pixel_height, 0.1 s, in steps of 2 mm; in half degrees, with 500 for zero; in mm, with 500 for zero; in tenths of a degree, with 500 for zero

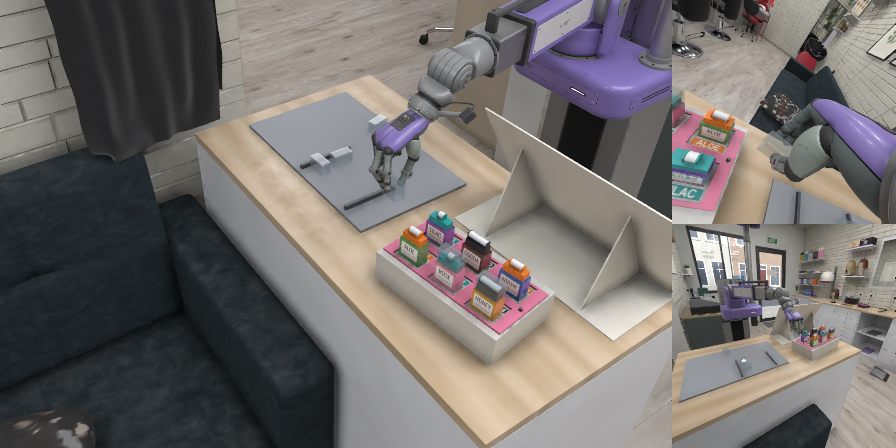R 117 817 1068, -5 98 -17, -87 -13 -48, 20, tips 15 30 122, 24 66 123, 7 65 123, -8 28 68, -17 31 59. Base. Camera 1869, 1 65 76, 100 -1 0

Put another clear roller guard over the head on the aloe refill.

R405193532497483500485t500508498i500496499m500495498r500500499l501500501 B500500500
